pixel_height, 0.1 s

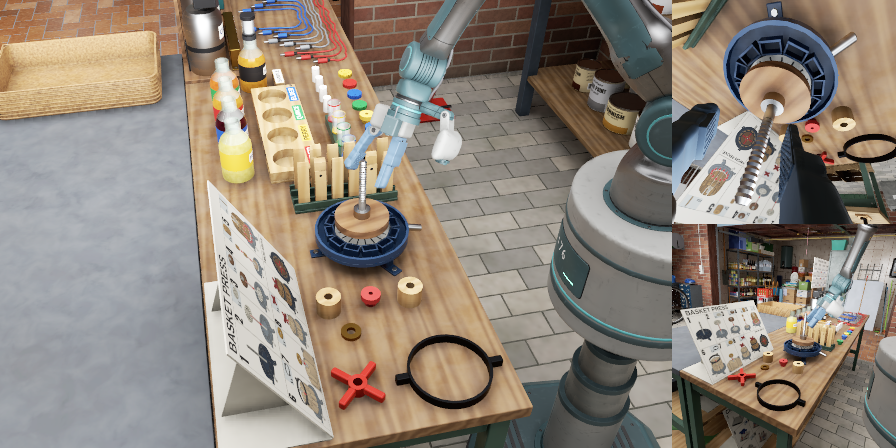R 82 855 1145, -34 85 -41, 77 0 -64, 68. Camera 1034, -1 65 76, 100 1 0

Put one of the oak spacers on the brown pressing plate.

R379173195503500497500
